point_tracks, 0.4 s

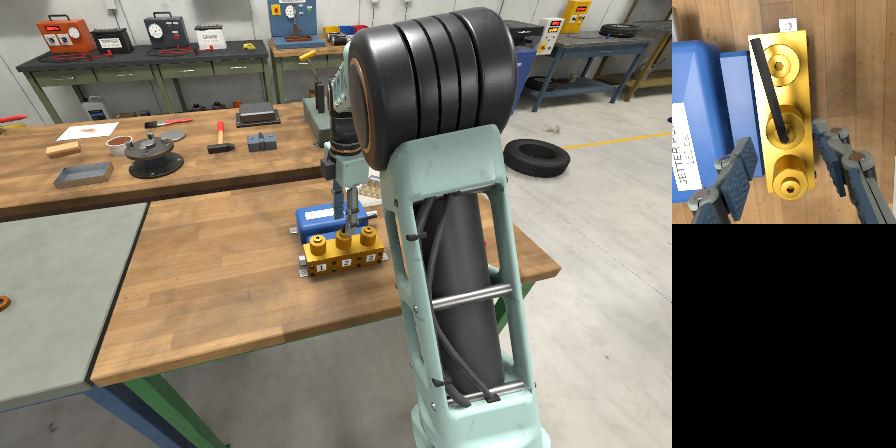R 20 -12 713, 0 76 65, 42 59 -69, 54. Base. Camera 1486, 0 -76 -65
0: (344.5, 174.6, 0.635)
1: (336.9, 209.3, 0.738)
2: (350.5, 227.4, 0.687)
base: (0.000, 0.000, 0.000)

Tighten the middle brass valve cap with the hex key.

0: (351.3, 162.3, 0.648)
1: (346.5, 202.5, 0.738)
2: (352.7, 210.1, 0.715)
base: (0.000, 0.000, 0.001)
